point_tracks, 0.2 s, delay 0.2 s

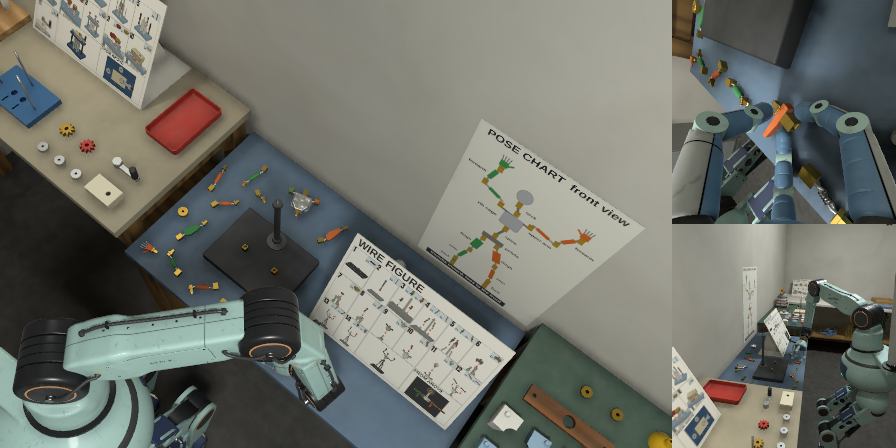R -158 272 1542, -51 -29 81, 30 82 49, 26, tips 0 -21 147, 18 10 147, -19 10 147. Base. Camera 2192, 9 -44 -89
0: (292.5, 357.9, 1.445)
1: (266.4, 328.0, 1.531)
2: (273.1, 341.9, 1.553)
3: (0.000, -0.021, 0.147)
4: (0.018, 0.010, 0.147)
5: (-0.019, 0.010, 0.147)
base: (0.000, 0.000, 0.000)

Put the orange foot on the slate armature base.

0: (292.6, 357.9, 1.445)
1: (267.2, 329.5, 1.533)
2: (272.4, 340.4, 1.551)
3: (0.000, -0.021, 0.146)
4: (0.012, 0.006, 0.147)
5: (-0.012, 0.006, 0.147)
